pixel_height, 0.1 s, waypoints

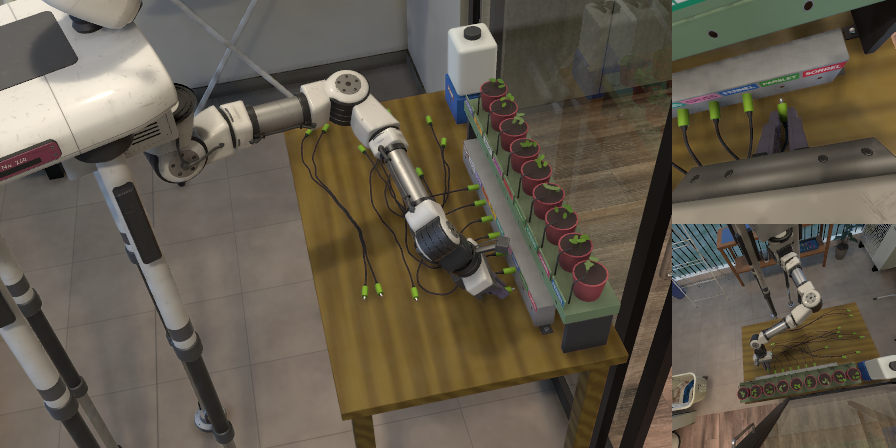R 207 1297 1039, 57 82 9, 17 0 -99, 12. Base. Camera 1335, -7 72 69, 100 10 0

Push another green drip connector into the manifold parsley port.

R499288038500500500489 B501500500
